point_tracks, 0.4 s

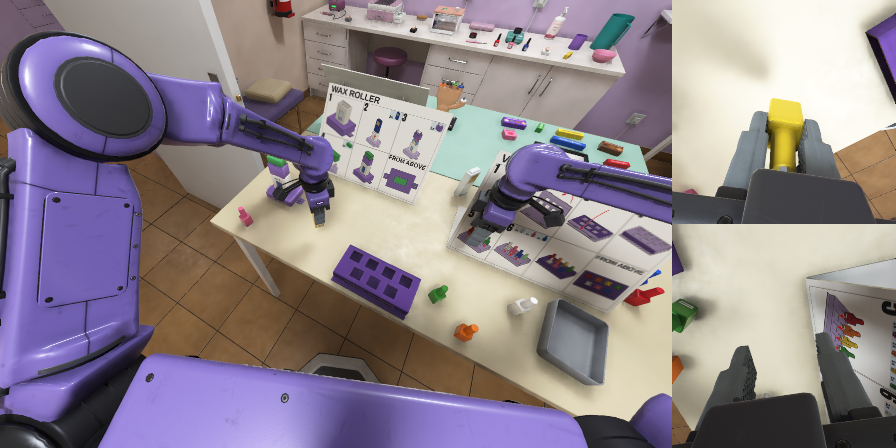R 348 20 581, 0 58 82, 49 -71 50, 50. L -51 -25 665, 0 58 82, 28 78 -55, 27. Base. Head 7 55. Camera 1438, 0 -58 -82
0: (503.3, 199.3, 0.483)
1: (471.9, 241.6, 0.563)
2: (477.3, 221.2, 0.599)
10: (313.8, 184.1, 0.567)
11: (319.0, 220.5, 0.652)
12: (315.1, 208.0, 0.678)
base: (0.000, 0.000, 0.000)
head: (0.118, 0.955)

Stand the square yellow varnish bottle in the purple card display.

0: (503.5, 199.3, 0.484)
1: (472.1, 241.6, 0.564)
2: (477.5, 221.2, 0.599)
10: (349.8, 203.8, 0.531)
11: (347.1, 238.5, 0.618)
12: (347.8, 226.7, 0.639)
